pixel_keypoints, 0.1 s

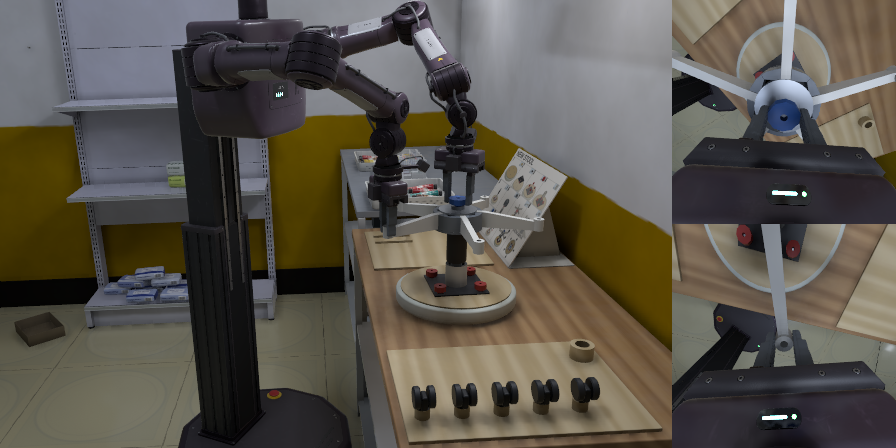R 122 12 1513, 3 95 30, 37 27 -89, 24. L 297 -61 1564, 3 95 30, 83 15 -54, 44. Base. Camera 693, -3 -95 -30

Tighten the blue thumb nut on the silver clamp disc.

R551432500548502498555509502 L622388500627465496613457504 B500500500
